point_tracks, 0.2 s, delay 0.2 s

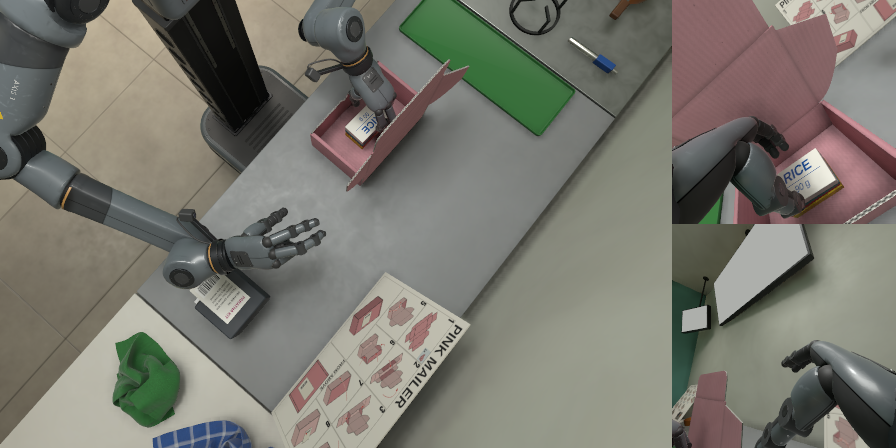R -70 -4 754, 77 -49 41, 58 28 -77, 96, tips 17 -13 122, 29 102 125, 6 107 125, -13 40 67. L 77 -255 951, 0 14 99, -75 -66 9, 61, tips 17 -7 124, 27 -85 125, 6 -85 125, -13 -40 67. Base. Camera 1011, 1 -13 -99
0: (239.6, 255.0, 0.705)
1: (281.2, 212.5, 0.799)
2: (313.8, 229.8, 0.710)
3: (0.017, -0.013, 0.122)
4: (0.029, 0.102, 0.125)
5: (0.006, 0.107, 0.125)
6: (-0.013, 0.040, 0.067)
10: (372.9, 88.2, 0.832)
11: (355.0, 101.0, 0.955)
12: (381.8, 123.4, 0.947)
13: (0.017, -0.007, 0.124)
14: (0.027, -0.085, 0.125)
15: (0.006, -0.085, 0.125)
16: (-0.013, -0.040, 0.067)
base: (0.000, 0.000, 0.000)

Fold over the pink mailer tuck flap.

0: (239.5, 254.9, 0.705)
1: (281.1, 212.5, 0.799)
2: (313.6, 229.7, 0.710)
4: (0.029, 0.106, 0.124)
5: (0.006, 0.107, 0.124)
10: (358.5, 87.6, 0.825)
11: (346.3, 104.5, 0.949)
12: (370.0, 123.4, 0.938)
13: (0.017, -0.013, 0.124)
14: (0.027, -0.079, 0.125)
15: (0.006, -0.080, 0.125)
16: (-0.013, -0.040, 0.066)
